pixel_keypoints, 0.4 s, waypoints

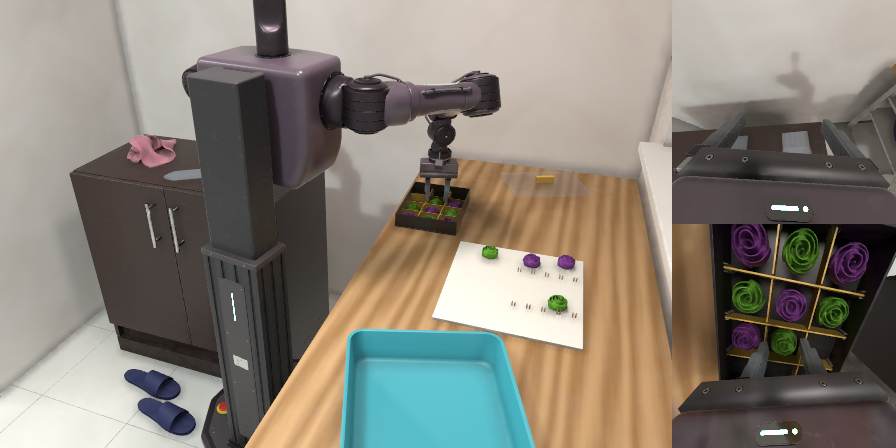R 311 -84 1734, 2 88 48, -99 -3 10, 45. L -164 -398 1933, 24 23 94, 88 35 -31, 110. Base. Camera 809, -2 -88 -48

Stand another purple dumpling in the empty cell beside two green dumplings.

R611384466620440468595441467 L440303500 B500500500
